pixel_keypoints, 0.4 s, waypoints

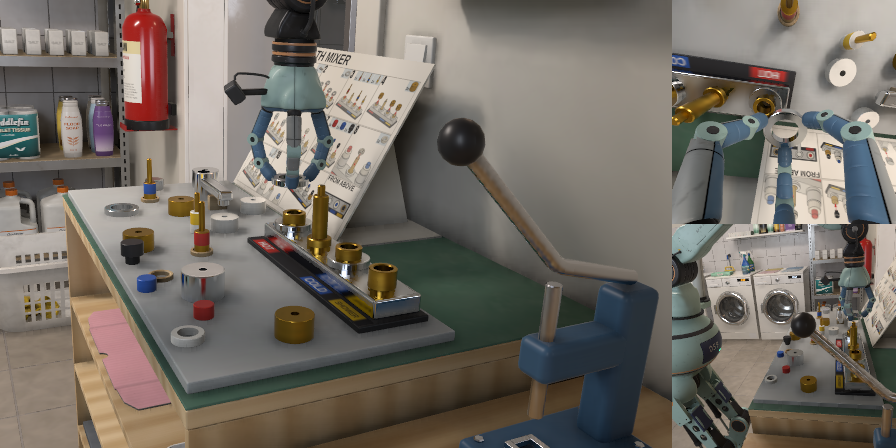R -62 -70 985, -4 96 29, -10 -29 95, 45, tips 0 -29 146, 28 16 146, -25 16 146. Base. Camera 325, 5 -96 -28

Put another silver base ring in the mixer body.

R483256402481407411478394401t500513495i484490493m516490493 B500500500
